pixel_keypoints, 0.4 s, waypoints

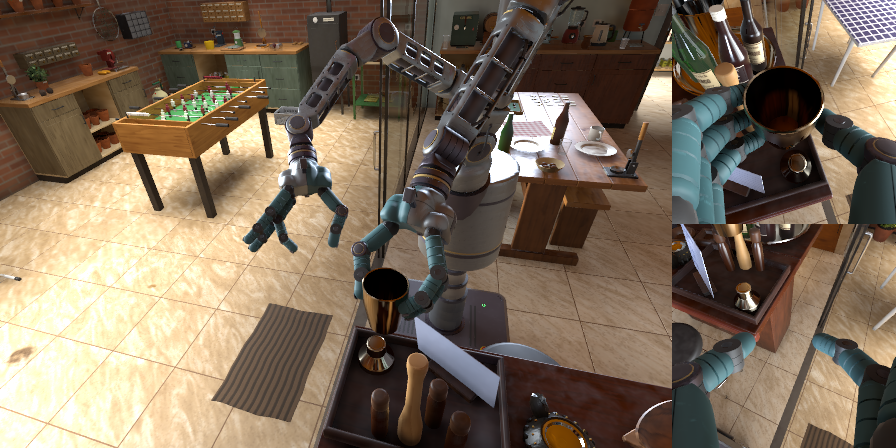R -63 45 981, 13 93 -34, -99 11 -8, 80, tips 0 -55 232, 37 161 210, 0 53 234, -37 161 210. L 101 142 724, -40 89 -24, -85 -26 45, 77, tips 0 53 231, 37 -49 234, 0 -52 235, -37 -41 233. Camera 805, -6 -81 -58

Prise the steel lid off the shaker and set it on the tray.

R454430548476484550438491552t500500500i500505495m500500500r500505495 L534546507505629475546638508t500469492i500518496m500524495r500509498
